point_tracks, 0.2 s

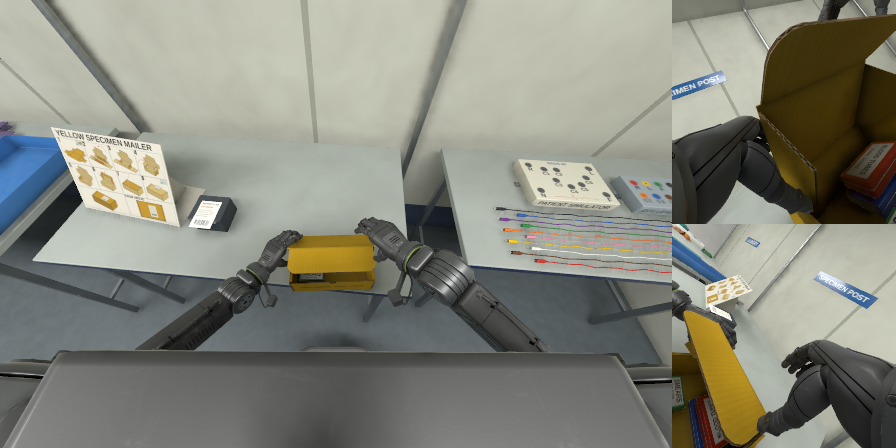R 76 48 553, -26 19 95, -53 -85 3, 66, tips 13 0 105, 18 78 105, 3 79 105, -11 78 103, -23 80 90. L -121 76 687, 50 -6 86, -27 94 22, 74, tips 13 4 105, 17 -84 106, 3 -83 105, -10 -83 102, -23 -82 89. Base. Head 0 57. Camera 1527, 0 -54 -84
0: (391.1, 236.2, 0.439)
1: (376.3, 258.2, 0.551)
2: (357.3, 227.7, 0.554)
3: (0.013, 0.000, 0.105)
4: (0.018, 0.078, 0.105)
5: (0.003, 0.079, 0.105)
6: (-0.011, 0.078, 0.103)
7: (-0.023, 0.080, 0.090)
10: (263.8, 256.0, 0.584)
11: (291.0, 262.7, 0.698)
12: (298.3, 233.9, 0.677)
13: (0.013, 0.004, 0.105)
14: (0.017, -0.084, 0.106)
15: (0.003, -0.083, 0.105)
16: (-0.010, -0.083, 0.102)
17: (-0.023, -0.082, 0.089)
base: (0.000, 0.000, 0.000)
head: (0.005, 1.003)

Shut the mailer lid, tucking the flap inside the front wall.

0: (373.1, 237.1, 0.437)
1: (362.5, 258.7, 0.550)
2: (347.4, 226.1, 0.556)
4: (0.018, 0.079, 0.105)
6: (-0.011, 0.079, 0.103)
10: (263.0, 258.6, 0.584)
11: (290.0, 264.9, 0.699)
12: (297.2, 236.1, 0.678)
13: (0.013, 0.003, 0.105)
14: (0.017, -0.083, 0.106)
17: (-0.023, -0.084, 0.089)
